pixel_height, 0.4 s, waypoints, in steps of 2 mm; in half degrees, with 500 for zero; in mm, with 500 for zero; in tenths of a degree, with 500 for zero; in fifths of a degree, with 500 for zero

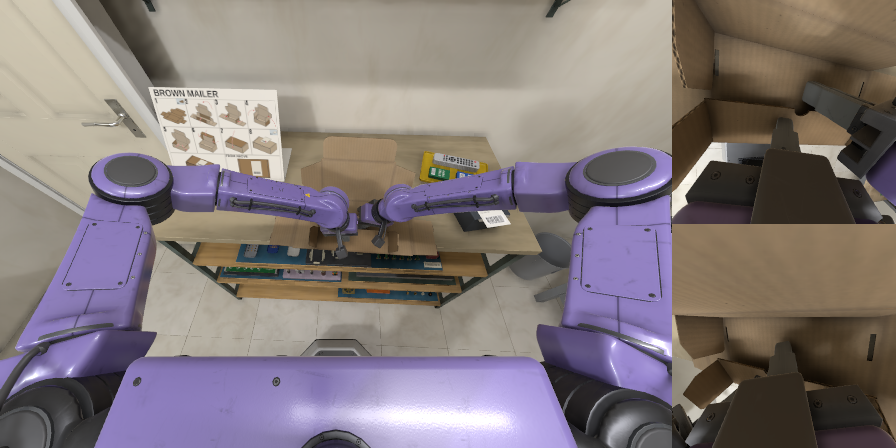R 73 628 401, -42 87 25, 91 41 8, 0. L 31 614 351, 22 96 19, 98 -20 -9, 0. Base. Head 0 57. Camera 1496, 0 84 54, 100 0 0

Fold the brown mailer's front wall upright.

R357226429498500499501 L340249454519503499500 B500500500 E501499
